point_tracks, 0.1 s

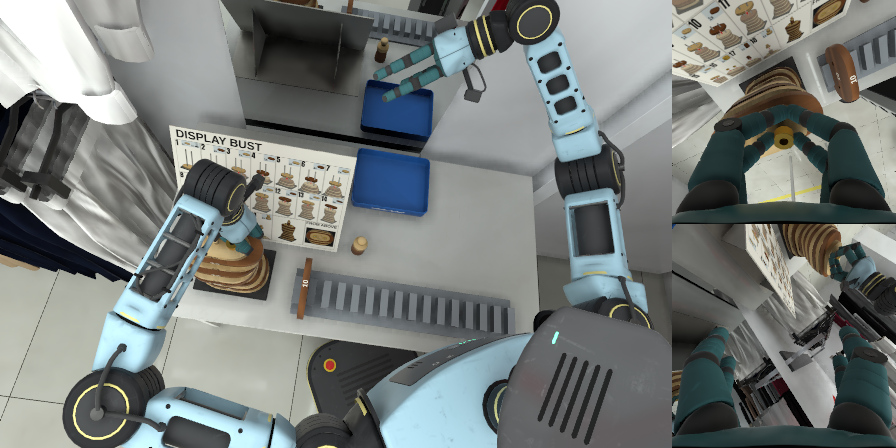R 105 -257 669, -83 23 51, -37 47 -80, 112, tips 19 -66 131, 19 66 131, -19 66 131, -19 -66 131. L -195 23 753, -9 34 94, 82 56 -12, 0, tips 18 8 127, 19 -3 125, -19 -17 130, -19 17 130. Base. Camera 1006, 9 -33 -94
0: (462.0, 45.8, 0.607)
1: (402.6, 72.0, 0.721)
2: (384.5, 84.3, 0.616)
3: (0.019, -0.066, 0.131)
4: (0.019, 0.066, 0.131)
5: (-0.019, 0.066, 0.131)
6: (-0.019, -0.066, 0.131)
10: (226.9, 212.3, 0.641)
11: (241.3, 237.3, 0.752)
12: (233.4, 231.6, 0.755)
13: (0.018, 0.008, 0.127)
14: (0.019, -0.003, 0.125)
15: (-0.019, -0.017, 0.130)
16: (-0.019, 0.017, 0.130)
base: (0.000, 0.000, 0.000)

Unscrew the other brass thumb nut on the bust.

0: (461.9, 45.8, 0.607)
1: (402.5, 72.0, 0.721)
2: (384.4, 84.3, 0.616)
10: (220.3, 210.6, 0.641)
11: (236.8, 232.6, 0.754)
12: (226.6, 232.7, 0.752)
13: (0.019, 0.001, 0.124)
14: (0.019, 0.008, 0.119)
15: (-0.019, 0.009, 0.118)
16: (-0.019, -0.010, 0.117)
